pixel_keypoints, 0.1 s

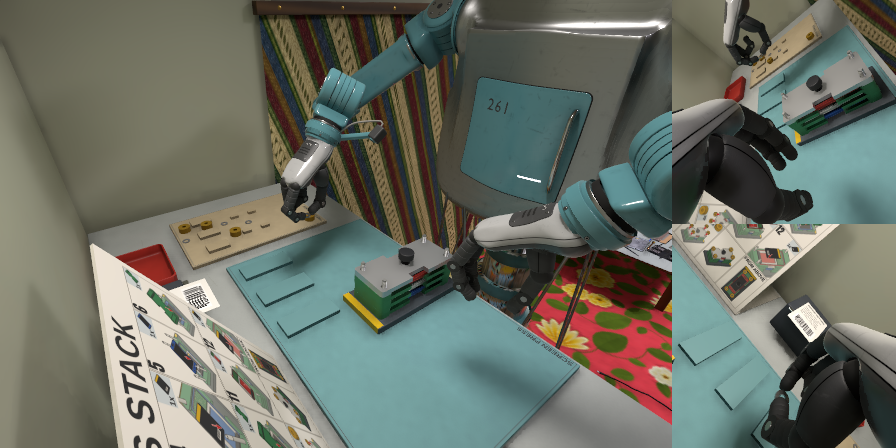R -54 -10 630, -1 85 52, -68 38 -63, 3, tips 17 33 106, 19 59 108, 6 45 64. L 189 85 423, 0 86 52, 82 30 -49, 33, tips 15 -23 125, 24 -71 126, 7 -71 125. Base. Camera 443, 0 -86 -52

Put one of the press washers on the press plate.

R504399478505493479500499480t500504498i500497498m500500500 L682473500t500500500i500499500m500500500
